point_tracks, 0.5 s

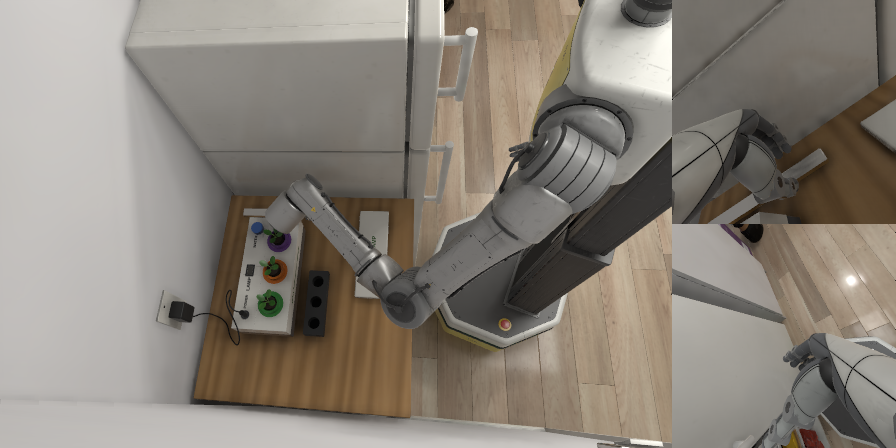R 556 -220 1374, -91 27 32, 27 -21 94, 104, tips 9 -10 133, 25 112 135, 7 113 135, -11 113 131. L -66 -46 1249, 13 38 92, -8 92 -38, 38, tips 14 -23 134, 25 -77 136, 7 -77 135, -11 -44 72. Base. Camera 2046, -13 -38 -92
0: (556.3, 138.8, 1.335)
1: (517.1, 153.1, 1.316)
2: (512.8, 150.6, 1.432)
3: (0.009, -0.010, 0.133)
4: (0.025, 0.112, 0.135)
5: (0.007, 0.113, 0.135)
6: (-0.011, 0.113, 0.131)
10: (303.3, 187.1, 1.140)
11: (310.5, 216.0, 1.239)
12: (312.5, 197.3, 1.260)
13: (0.014, -0.023, 0.134)
14: (0.025, -0.077, 0.136)
15: (0.007, -0.077, 0.135)
16: (-0.011, -0.044, 0.072)
base: (0.000, 0.000, 0.000)

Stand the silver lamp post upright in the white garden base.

0: (556.3, 138.8, 1.335)
1: (517.1, 153.0, 1.316)
2: (512.8, 150.6, 1.432)
10: (306.3, 192.9, 1.170)
11: (312.9, 220.8, 1.268)
12: (314.8, 202.5, 1.290)
15: (0.007, -0.078, 0.135)
16: (-0.011, -0.044, 0.071)
